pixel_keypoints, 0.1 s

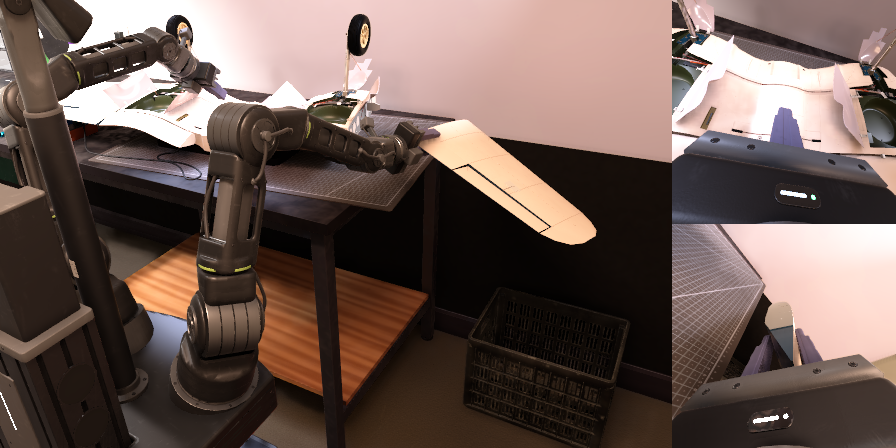R 221 -194 1410, 63 -21 75, 38 -76 -53, 40. L -305 -345 1574, 36 22 91, 90 18 -40, 0. Camera 1249, -5 -88 -48

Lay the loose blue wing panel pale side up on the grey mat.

R558387501580386500587358504 L368275513397303512391302512
